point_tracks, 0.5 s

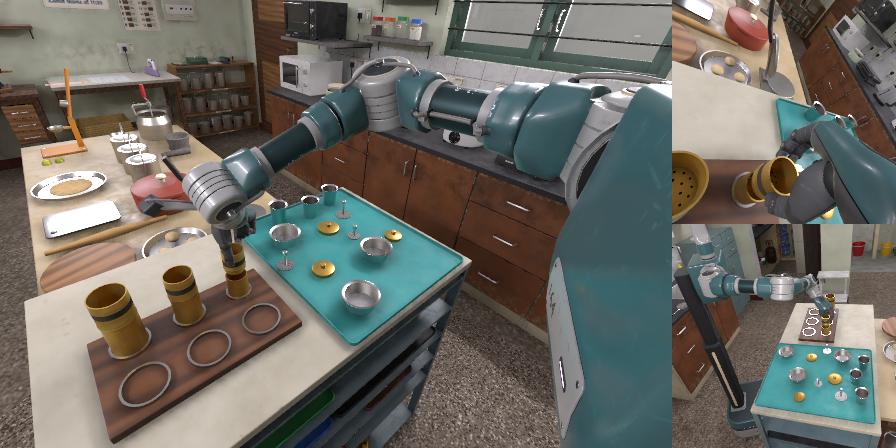R -216 58 658, -3 83 56, -17 -56 81, 39, tips 15 19 124, 24 73 125, 6 74 125, -10 42 56, -22 42 51. Base. Camera 559, 5 -83 -56
0: (221.5, 200.9, 0.590)
1: (229.8, 259.9, 0.634)
2: (232.6, 242.1, 0.682)
3: (0.015, 0.019, 0.124)
4: (0.024, 0.073, 0.125)
5: (0.006, 0.074, 0.125)
6: (-0.010, 0.042, 0.056)
7: (-0.022, 0.042, 0.051)
base: (0.000, 0.000, 0.000)

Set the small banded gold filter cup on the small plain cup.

0: (223.2, 210.7, 0.601)
1: (231.9, 265.5, 0.651)
2: (233.9, 252.0, 0.686)
3: (0.017, 0.037, 0.121)
4: (0.023, 0.064, 0.123)
5: (0.006, 0.064, 0.122)
7: (-0.021, 0.041, 0.051)
